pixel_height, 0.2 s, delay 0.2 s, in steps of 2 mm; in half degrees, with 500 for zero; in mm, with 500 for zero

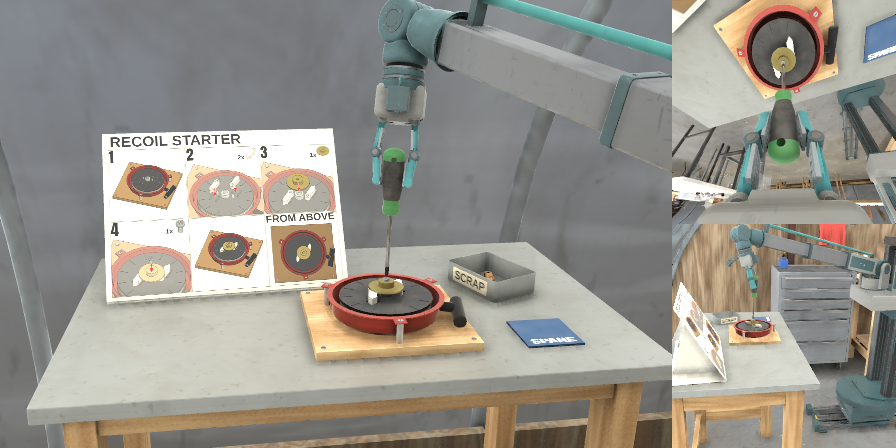R 88 237 1025, -9 96 -27, 98 4 -22, 32. Camera 1341, 0 29 96, 100 -1 0

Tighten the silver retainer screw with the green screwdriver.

R394176552503478502468
